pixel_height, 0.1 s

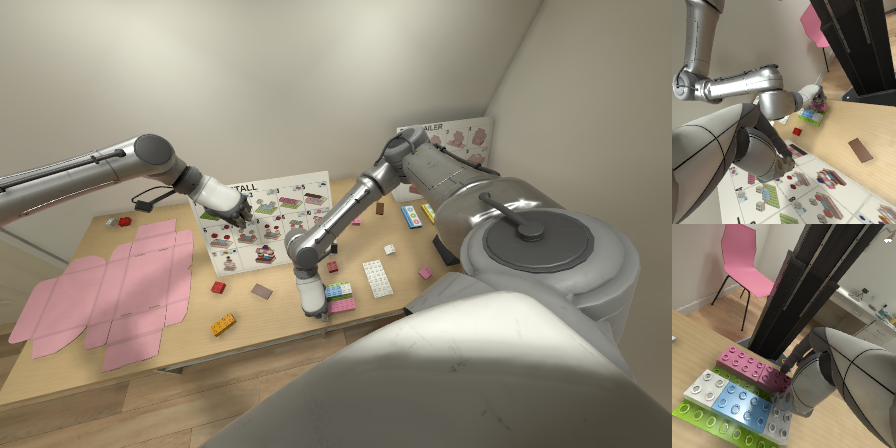R -38 703 217, 10 100 1, 17 -1 -98, 19, tips 15 27 134, 17 75 135, 7 48 68, -11 47 60. L -250 480 367, 6 98 19, -96 1 27, 0, tips 17 -42 133, 18 -55 135, 7 -48 73, -11 -45 65. Base. Head -33 52. Camera 733, 0 79 61, 100 0 0

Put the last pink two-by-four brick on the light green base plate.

R322308030500500500504t499496500i500501500m500499500r500500500 L240223253t500498499i501503499m500500500r500500500 B500500500 E501500
